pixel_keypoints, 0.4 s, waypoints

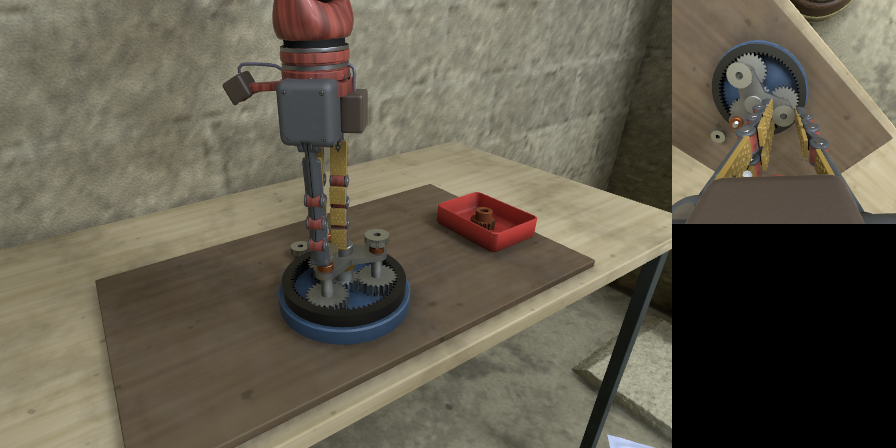R -13 18 491, 3 89 46, -22 46 -86, 27. Base. Camera 367, -3 -89 -46

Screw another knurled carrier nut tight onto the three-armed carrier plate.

R483365502486504511488540491 B500500500
